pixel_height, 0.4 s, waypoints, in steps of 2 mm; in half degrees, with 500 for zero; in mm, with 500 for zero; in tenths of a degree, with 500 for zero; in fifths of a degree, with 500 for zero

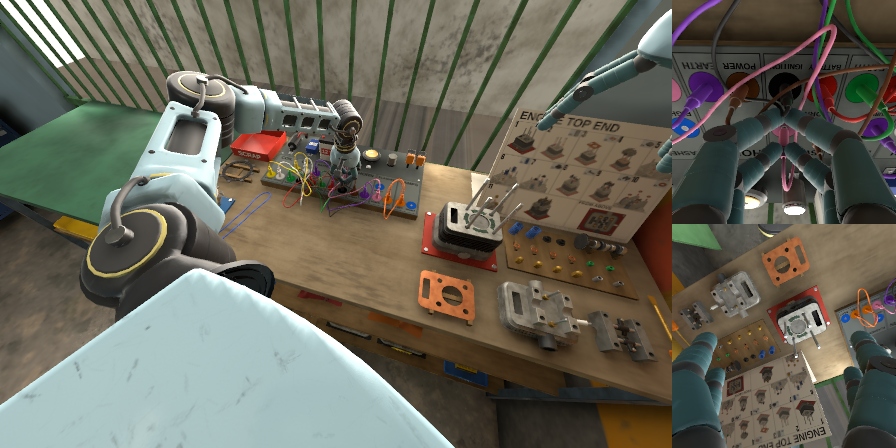R 354 172 272, 0 100 0, -74 0 68, 112, tips 19 -66 131, 19 66 131, -19 66 131, -19 -66 131. L 31 515 573, 4 98 20, -96 -2 29, 0, tips 18 6 131, 19 -6 131, -19 -9 132, -19 8 131. Base. Head 43 54. Camera 1399, 0 81 59, 100 0 0

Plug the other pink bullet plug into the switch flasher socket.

R605132613500500500500 L344175441479500507500t500497499i500506498m500510496r500490496 B500500500
